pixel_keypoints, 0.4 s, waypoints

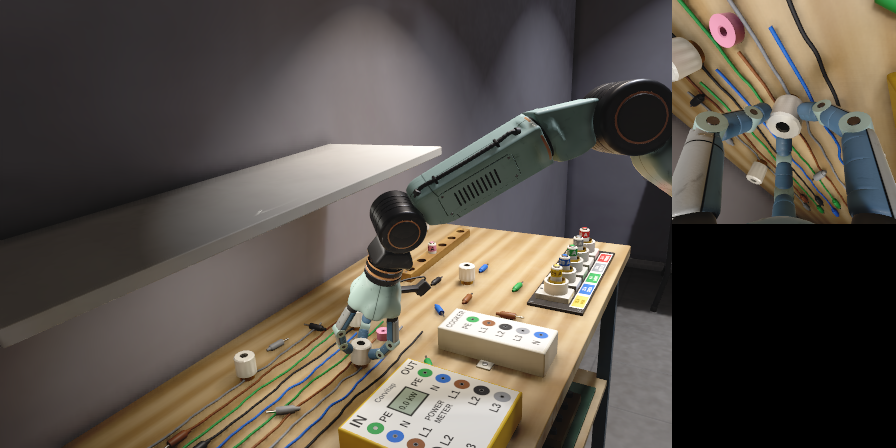R 45 210 891, -19 85 49, -13 48 -87, 31, tips 0 -23 146, 21 12 146, -21 12 146. Base. Camera 514, -9 -95 -30

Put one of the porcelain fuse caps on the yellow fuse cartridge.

R548573499533646492532666506t500513495i483491492m516490493 B500500500
